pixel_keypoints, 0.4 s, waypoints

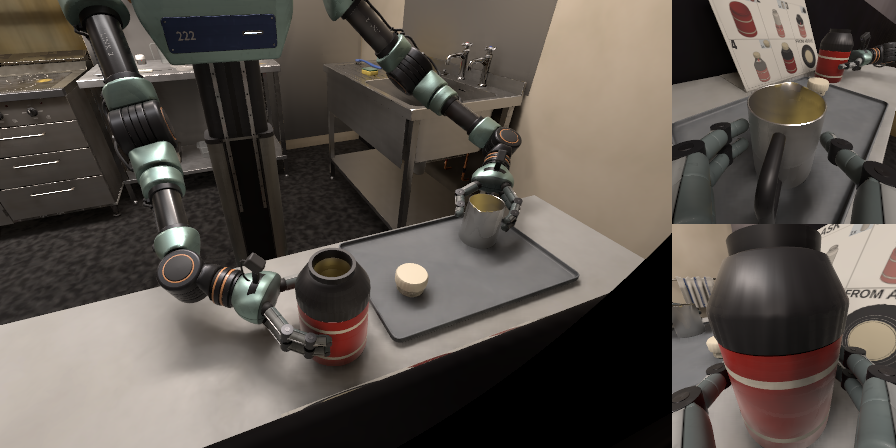R -10 135 506, 97 22 -10, -21 57 -80, 97, tips 0 -58 146, 12 55 147, -12 55 147. L 319 -17 720, -41 76 -50, -90 -24 37, 78, tips 0 48 145, 12 -46 147, -12 -47 147. Base. Camera 462, -1 -82 -58

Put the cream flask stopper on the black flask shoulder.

R418602501499595490484673514t500535498i500472499m500471499 L664376469627425478680441473t500503500i500495500m500496500 B500500500
